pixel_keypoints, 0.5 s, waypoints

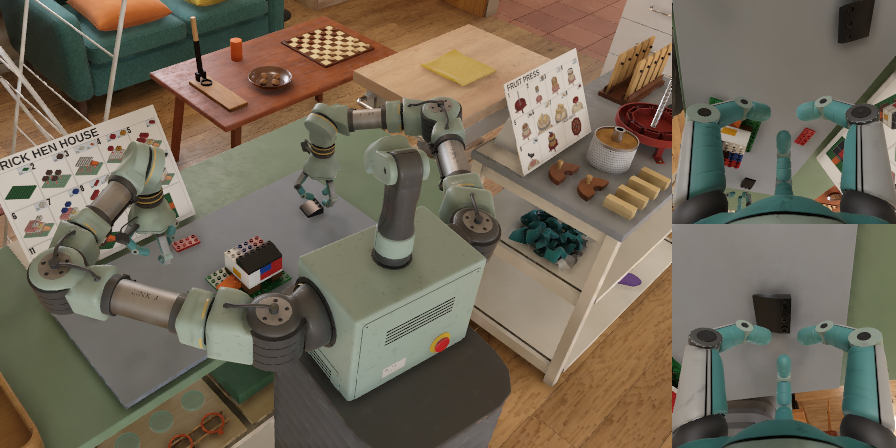R -41 -65 1711, -5 76 65, 100 3 5, 32, tips 0 -24 133, 21 13 132, -21 12 133. L -385 65 1401, -5 76 65, -100 1 -9, 33, tips 0 24 133, 21 -13 133, -21 -13 133. Base. Camera 1965, 6 -76 -65

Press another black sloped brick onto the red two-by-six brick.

R485407501474462501493463501t500500500i500500500m500500500 L259501500259567498281561503t500500500i500500500m500499500 B500500500
